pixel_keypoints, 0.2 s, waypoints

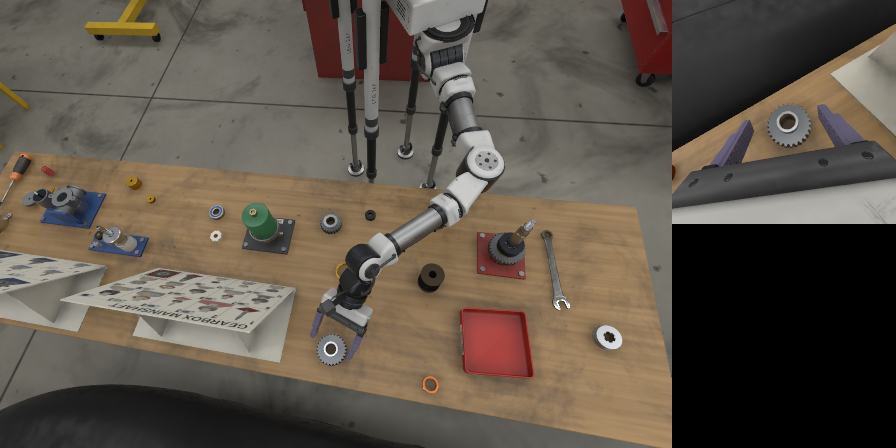R -8 282 816, -31 89 33, -86 -41 30, 90. Base. Camera 1715, -10 -42 -90

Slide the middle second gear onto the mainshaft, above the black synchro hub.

R510620516513697516476664513
